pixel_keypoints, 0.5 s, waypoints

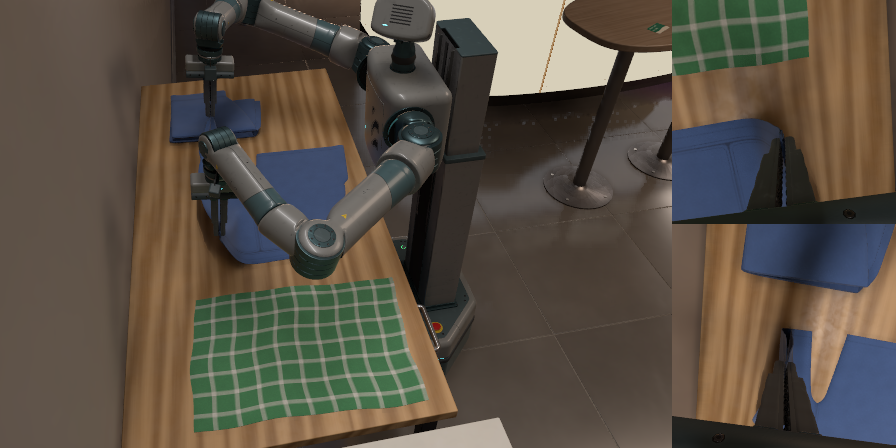R -365 -328 1760, -13 74 66, 97 -4 23, 3. L -294 14 1527, -12 74 66, -97 4 -22, 5. Base. Camera 1972, 0 -73 -68

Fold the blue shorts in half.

R383270499380327500385327499 L385450499381505499388505498 B500500500
